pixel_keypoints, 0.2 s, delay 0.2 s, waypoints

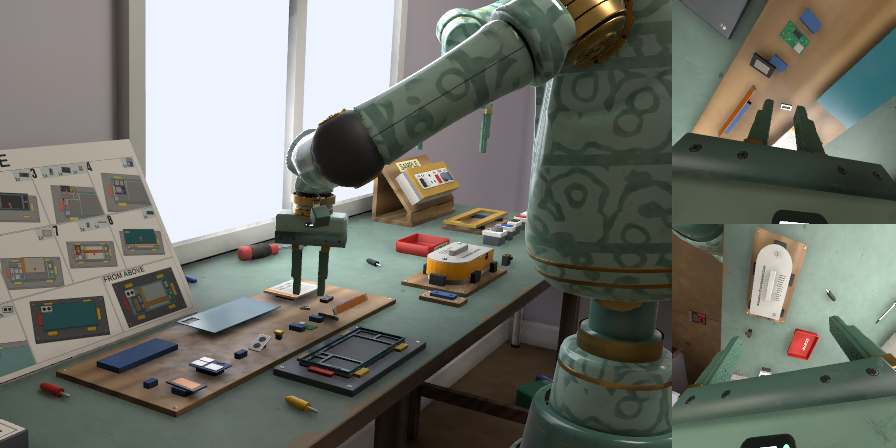R 221 -152 1560, -5 98 20, -100 -6 2, 110. L -43 101 1302, -5 98 20, -100 -6 6, 28. Camera 415, 5 -98 -20

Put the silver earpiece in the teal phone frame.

R619286499 L472485510455592510483594512
